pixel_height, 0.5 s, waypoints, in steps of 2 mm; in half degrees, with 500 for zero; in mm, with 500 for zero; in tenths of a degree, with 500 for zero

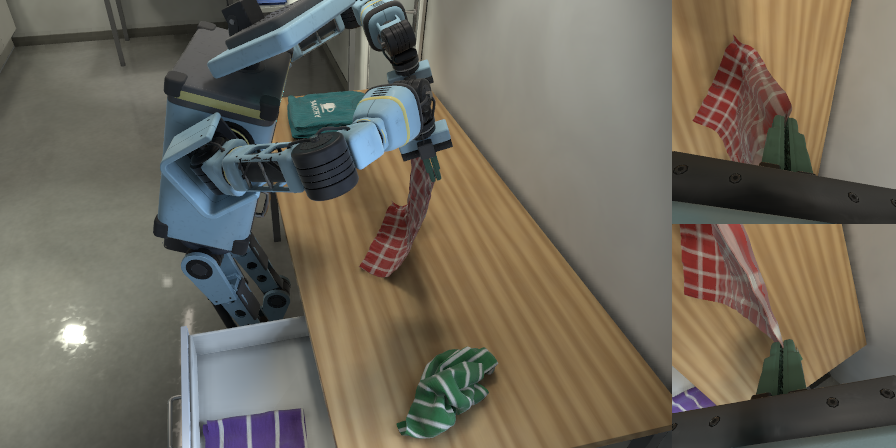R 229 723 1050, 35 94 0, 94 -35 0, 2. L 228 718 1354, 34 94 0, 94 -34 -1, 3. Base. Camera 1893, 0 64 77, 100 0 0

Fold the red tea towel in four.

R440179577500503498502 L427113580500503498499 B500500500
